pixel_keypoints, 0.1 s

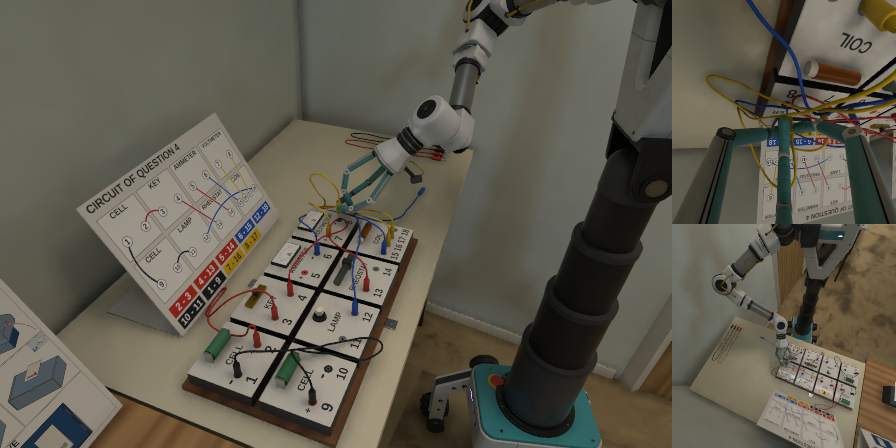R 8 -52 1104, -71 59 38, -39 12 -91, 14, tips 0 -1 197, 13 12 197, 18 -11 178. Base. Camera 711, 0 -80 -60

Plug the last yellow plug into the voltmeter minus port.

R540418502504466496501468508t500508497i487489495m499500500 B500500500
